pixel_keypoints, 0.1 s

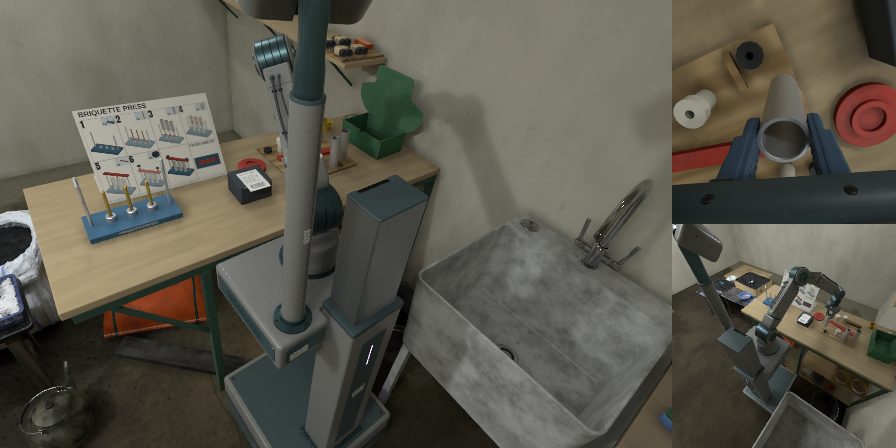R -170 -315 1439, -12 76 64, -93 14 -33, 37. Base. Camera 866, 11 -76 -65

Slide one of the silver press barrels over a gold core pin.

R445312466450360467438362468 B500500500
